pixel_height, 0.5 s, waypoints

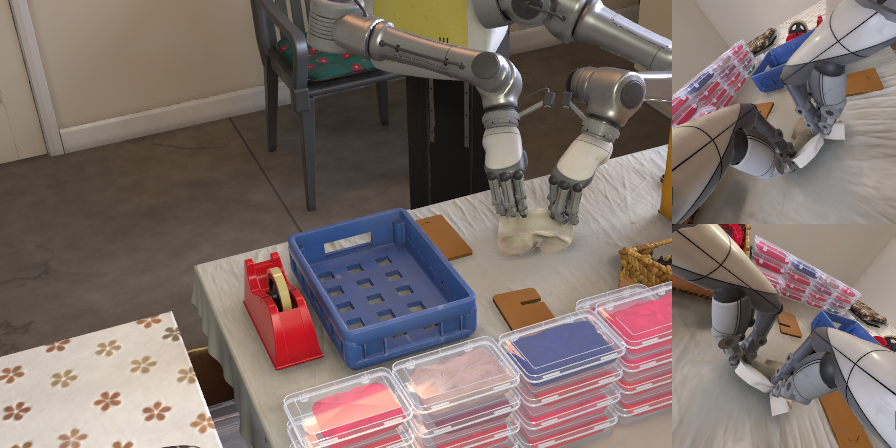R 256 980 1548, 13 99 -9, -21 -6 -98, 0, tips 17 42 136, 25 54 136, 7 52 135, -11 52 132. L 329 980 1523, -9 99 5, 61 2 79, 0, tips 17 -43 135, 28 -53 135, 7 -55 135, -11 -51 132. Camera 1030, -4 54 84, 100 7 0

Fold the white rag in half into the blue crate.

R514195084t502514495i498493497m499495498r500500500 L559200084t503476490i494513494m499506497r500499500
